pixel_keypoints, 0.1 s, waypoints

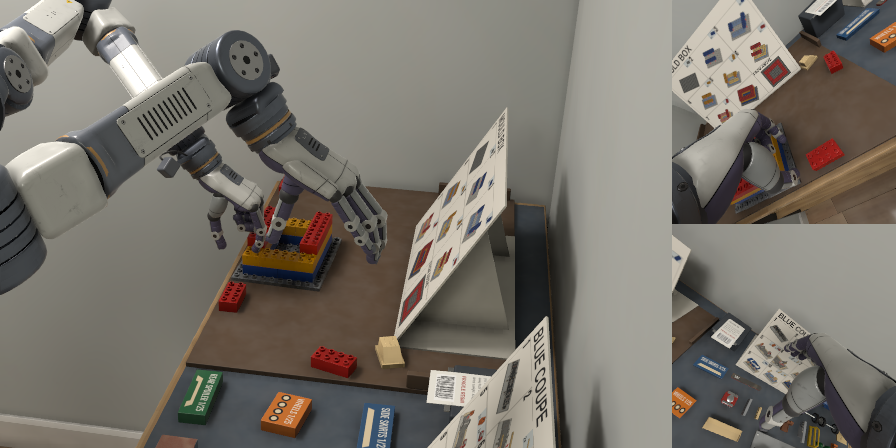R -14 17 1106, -2 89 45, 99 10 -14, 96, tips 15 -12 123, 21 106 124, 4 106 125, -13 107 122, -28 104 102. L -163 33 1641, -2 89 45, -98 -10 15, 27, tips 15 -17 124, 15 -76 125, 6 -44 74, -10 -41 65, -22 -40 57. Base. Camera 1742, 2 -89 -45

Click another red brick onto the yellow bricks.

R489375500 L396452493384546493412550492t499501500i500500500m500500501r500500500l500500501 B500500500
